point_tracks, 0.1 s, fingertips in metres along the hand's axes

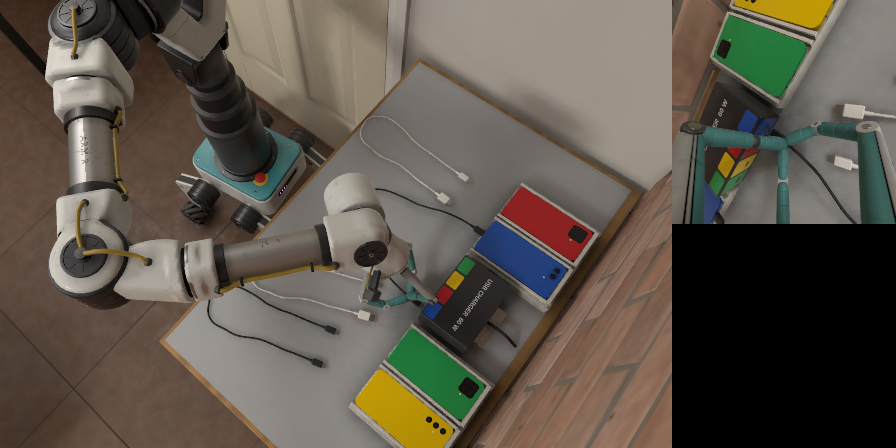R 146 147 953, 41 60 69, -64 -35 69, 0, tips 0 -2 164, 8 2 166, -8 3 166. Camera 955, -6 -36 -93
0: (391.5, 267.2, 0.871)
1: (417.3, 304.4, 0.946)
2: (409.3, 299.5, 0.960)
3 thumb: (0.000, -0.002, 0.164)
4 index: (0.008, 0.002, 0.166)
5 middle: (-0.008, 0.003, 0.166)

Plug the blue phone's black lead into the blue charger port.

0: (394.1, 269.8, 0.870)
1: (419.9, 307.0, 0.945)
2: (411.9, 302.1, 0.958)
3 thumb: (0.000, 0.002, 0.162)
4 index: (-0.003, -0.001, 0.160)
5 middle: (0.002, -0.001, 0.160)
